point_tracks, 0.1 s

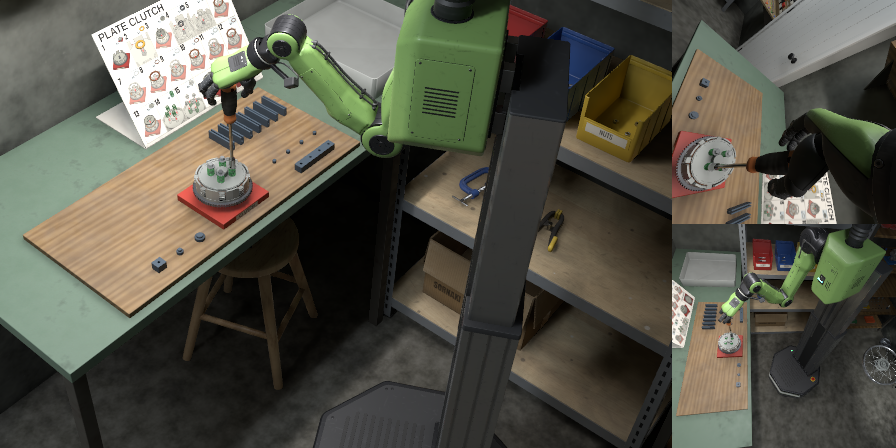R -225 -271 1953, -17 31 93, -96 15 -22, 53, tips 15 13 124, 24 81 126, 7 81 125, -10 40 66. Base. Camera 2317, 4 -73 -69
0: (231.4, 67.2, 1.841)
1: (244.7, 92.0, 1.961)
2: (210.5, 96.1, 1.945)
3: (0.015, 0.013, 0.124)
4: (0.024, 0.081, 0.126)
5: (0.007, 0.081, 0.125)
6: (-0.010, 0.040, 0.066)
base: (0.000, 0.000, 0.000)

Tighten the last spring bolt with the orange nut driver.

0: (236.6, 73.6, 1.840)
1: (244.5, 91.7, 1.964)
2: (211.0, 97.8, 1.942)
